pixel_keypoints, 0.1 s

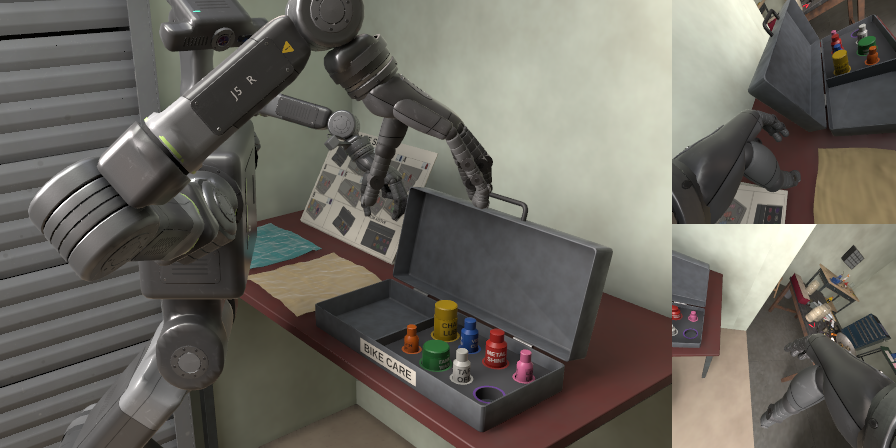R 96 -33 814, 2 94 34, 100 -3 1, 96, tips 15 -12 123, 21 106 124, 4 106 125, -13 107 122, -28 104 102. L 107 -27 1716, 1 97 25, -89 -11 43, 55, tips 15 -12 125, 24 -82 125, 7 -82 126, -10 -40 66, -21 -39 59. Base. Camera 736, -2 -94 -34

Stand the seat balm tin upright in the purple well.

R587291500534456500638451500 L559402516544475519577477519t500500500i500500500m500500500r500500500l500500499 B500500500
